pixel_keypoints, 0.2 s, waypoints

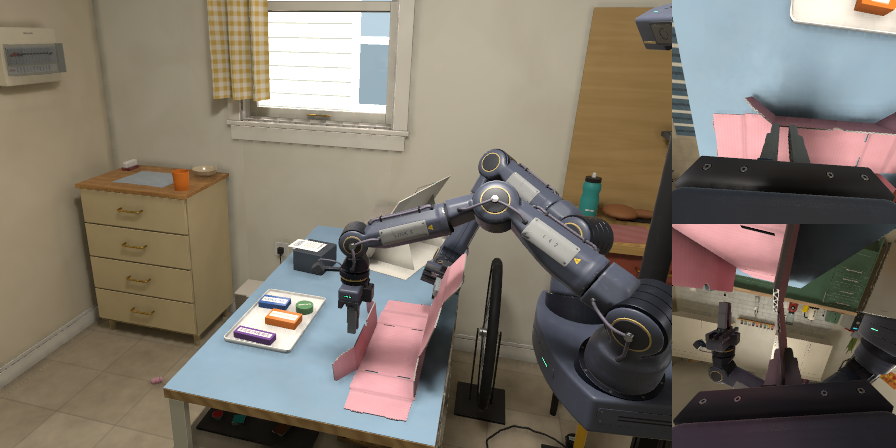R 271 181 1402, -29 33 -90, 91 37 -16, 3. L 41 244 1271, -1 94 34, 28 -32 90, 12. Base. Camera 776, 1 -94 -34

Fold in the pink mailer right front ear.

R606576501598602501603606502 L502590487503654483500661491 B500500500
